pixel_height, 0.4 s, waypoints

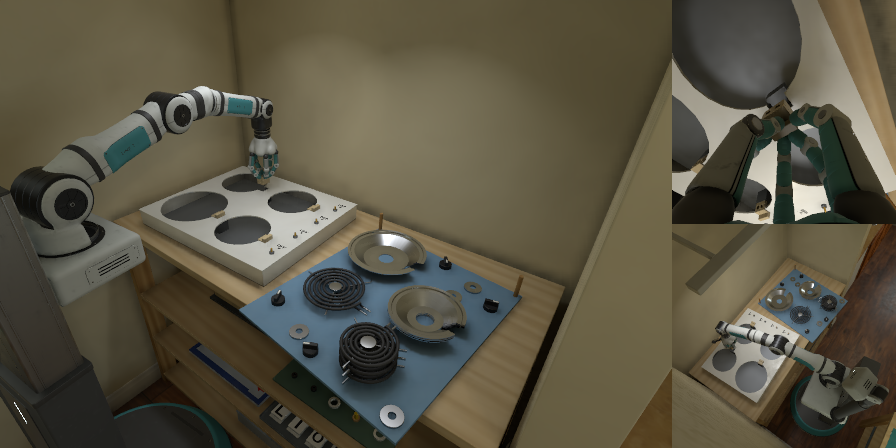R -261 632 1425, -2 100 1, 82 2 -57, 9, tips 0 -13 147, 23 -7 146, 8 10 146, -7 10 146, -23 -7 146. Base. Camera 761, 1 51 86, 100 -2 0

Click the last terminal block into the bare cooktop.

R263180099502500502491t500518489i479503489m497485492r503482490l522504488 B500500500
